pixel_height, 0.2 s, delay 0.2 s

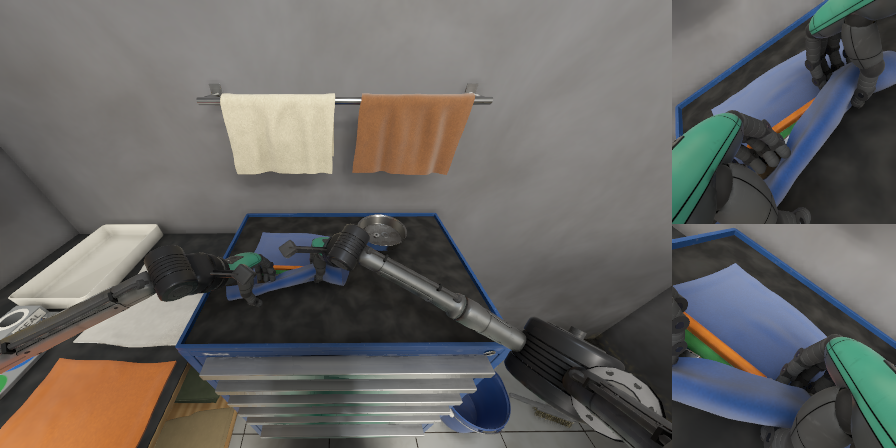R -51 451 385, -21 98 1, -18 -5 98, 34, tips 15 22 124, 21 71 125, 4 71 125, -12 65 121, -28 67 110. L -168 439 320, 21 98 2, -18 6 -98, 51, tips 15 -14 124, 21 -80 125, 4 -79 125, -13 -79 122, -28 -82 109. Base. Head 0 36. Camera 578, 0 61 79, 100 0 0

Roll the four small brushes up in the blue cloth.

R315270127500500500498t500501500i500499501m500500500r500500500l500501500 L263289136500500500499t500500500i500502500m500500500r500500500l500500500 B500500500 E499500
